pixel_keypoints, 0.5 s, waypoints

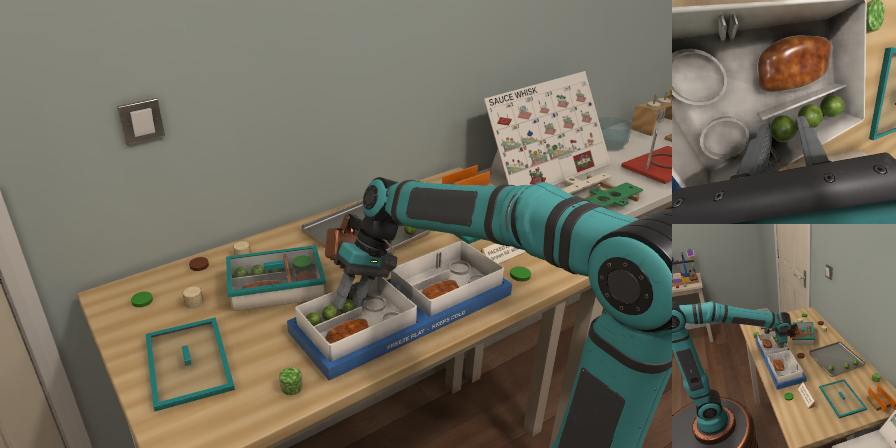R 24 159 1235, -35 90 26, -78 -13 -62, 33. Base. Camera 812, -4 -86 -51

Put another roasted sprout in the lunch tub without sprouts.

R537496480525578481505574481 B500500500
